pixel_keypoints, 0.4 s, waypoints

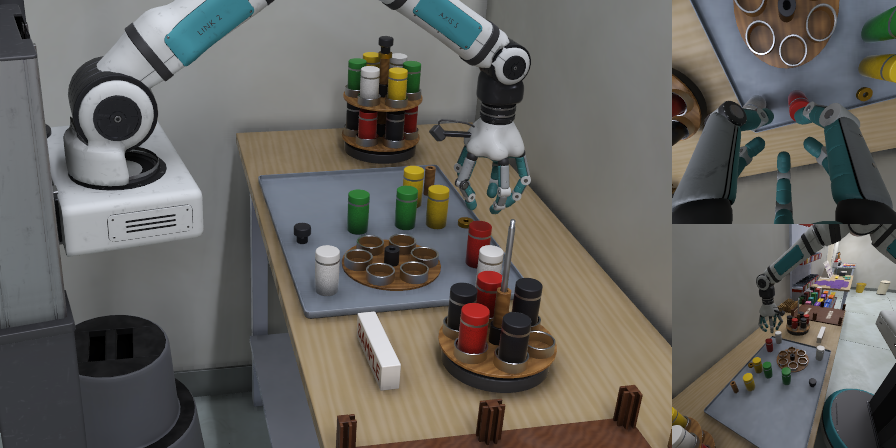R 268 -46 1672, -3 89 46, 85 -22 49, 52, tips 0 -34 147, 32 -10 147, 20 28 146, -20 27 147, -32 -10 146. Base. Camera 873, 3 -89 -46

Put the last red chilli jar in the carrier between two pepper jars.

R652387529629485527660470529t500500500i500500500m500500500r501500500l501500500 B500500500
